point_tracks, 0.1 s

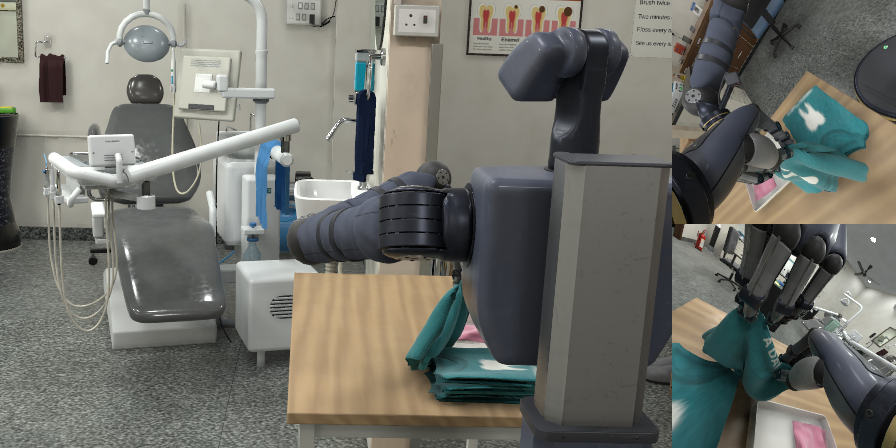R 276 154 1892, -45 86 23, -88 -47 6, 0, tips 17 39 125, 22 55 127, 3 51 127, -12 47 122, -27 49 109. L 264 116 1791, -16 92 35, -97 -21 13, 0, tips 13 -37 125, 21 -51 126, 8 -53 127, -13 -47 121, -27 -49 110. Base. Camera 705, 3 -98 -21
0: (488.7, 246.3, 1.865)
1: (465.8, 295.7, 1.892)
2: (457.7, 291.3, 1.893)
3: (0.017, 0.039, 0.125)
4: (0.022, 0.055, 0.127)
5: (0.003, 0.051, 0.127)
6: (-0.012, 0.047, 0.122)
7: (-0.027, 0.049, 0.109)
10: (475.3, 225.4, 1.749)
11: (458.0, 277.9, 1.792)
12: (467.8, 280.1, 1.790)
13: (0.013, -0.037, 0.125)
14: (0.021, -0.051, 0.126)
15: (0.008, -0.053, 0.127)
16: (-0.013, -0.047, 0.121)
17: (-0.027, -0.049, 0.110)
base: (0.000, 0.000, 0.000)

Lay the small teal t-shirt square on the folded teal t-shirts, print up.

0: (496.8, 251.2, 1.858)
1: (471.5, 299.8, 1.885)
2: (463.5, 295.1, 1.885)
3: (0.020, 0.078, 0.104)
4: (0.019, 0.030, 0.115)
5: (0.005, 0.038, 0.119)
10: (485.6, 231.1, 1.740)
11: (465.7, 283.2, 1.783)
12: (475.2, 285.7, 1.781)
13: (0.020, -0.074, 0.105)
14: (0.019, -0.029, 0.115)
15: (0.005, -0.039, 0.120)
